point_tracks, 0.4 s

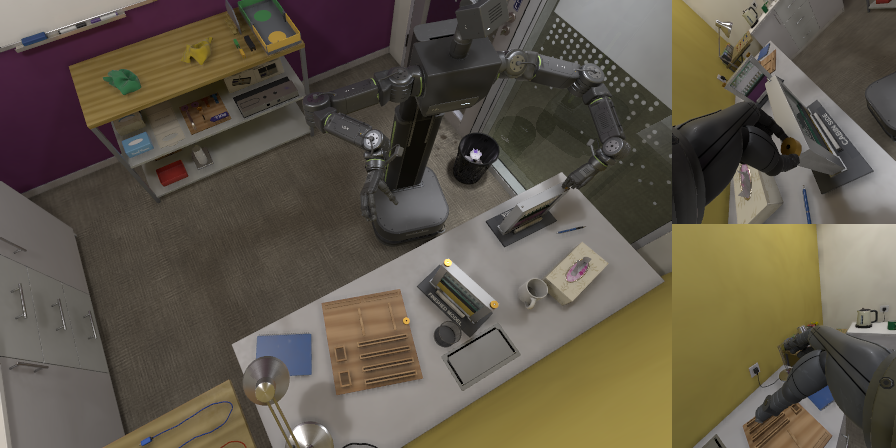R 140 -42 1120, 46 87 16, -72 47 -51, 81, tips 13 -10 103, 18 89 104, 3 90 105, -11 90 102, -24 88 86. L 898 -153 1500, 2 43 90, 85 -48 21, 11, tips 13 -23 104, 13 -55 105, 6 -38 53, -8 -36 47, -18 -35 43. Base. Camera 2291, -2 -43 -90
0: (364.9, 171.5, 1.102)
1: (394.6, 200.9, 1.146)
2: (371.7, 216.6, 1.095)
3: (0.013, -0.010, 0.103)
4: (0.018, 0.089, 0.104)
5: (0.003, 0.090, 0.105)
6: (-0.011, 0.090, 0.102)
7: (-0.024, 0.088, 0.086)
10: (583.8, 166.3, 1.391)
11: (569.4, 181.8, 1.503)
12: (563.5, 185.5, 1.497)
13: (0.013, -0.023, 0.104)
14: (0.013, -0.055, 0.105)
15: (0.006, -0.038, 0.053)
16: (-0.008, -0.036, 0.047)
17: (-0.018, -0.035, 0.043)
base: (0.000, 0.000, 0.000)

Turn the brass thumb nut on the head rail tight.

0: (364.8, 171.7, 1.102)
1: (394.6, 201.0, 1.146)
2: (371.7, 216.8, 1.095)
10: (583.8, 166.3, 1.391)
11: (568.4, 182.5, 1.501)
12: (564.6, 184.8, 1.497)
13: (0.012, -0.032, 0.102)
14: (0.014, -0.046, 0.103)
16: (-0.009, -0.036, 0.047)
